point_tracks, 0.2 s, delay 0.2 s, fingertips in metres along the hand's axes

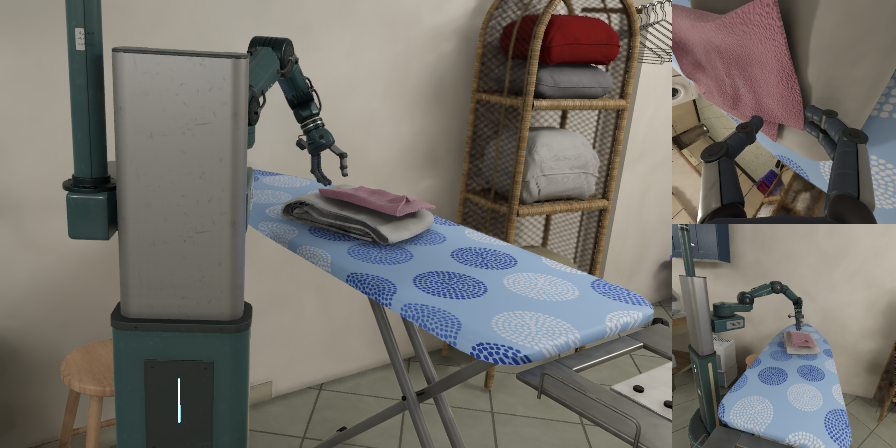R -3 -122 1741, 41 91 0, -77 34 54, 42, tips 0 -29 122, 10 28 123, -10 29 124. Camera 1385, 6 -96 -29
0: (314.8, 132.4, 1.741)
1: (343.5, 170.6, 1.724)
2: (324.7, 179.9, 1.758)
3 thumb: (0.000, -0.029, 0.122)
4 index: (0.010, 0.028, 0.123)
5 middle: (-0.010, 0.029, 0.124)

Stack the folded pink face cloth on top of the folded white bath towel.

0: (317.5, 140.2, 1.744)
1: (345.2, 179.3, 1.729)
2: (326.0, 187.8, 1.762)
